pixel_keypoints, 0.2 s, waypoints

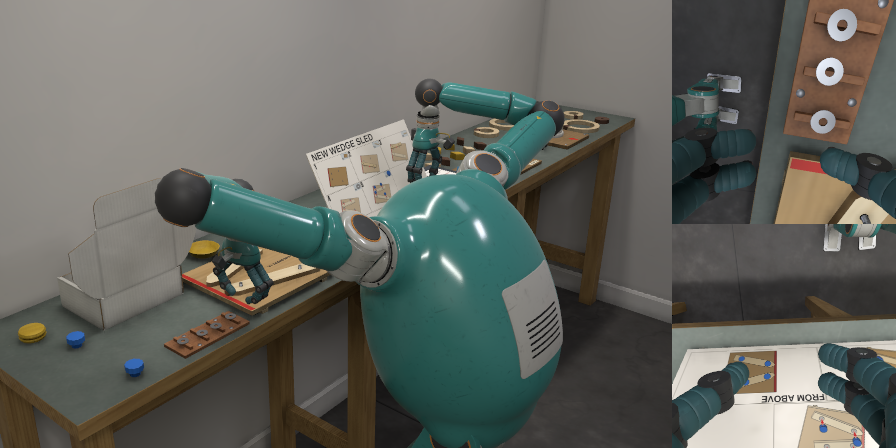R 238 -119 2022, 0 92 40, -65 30 -70, 49, tips 0 -34 146, 12 32 147, -12 32 147. L -199 159 1624, 1 92 40, -84 -21 51, 40, tips 0 32 131, 12 -25 131, -12 -25 131. Base. Camera 865, 0 -92 -40

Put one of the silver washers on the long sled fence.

R589368500595426501579438499t500500500i500500500m500500500 L389544484383615483402624484t500494498i500502500m500502500 B500500500
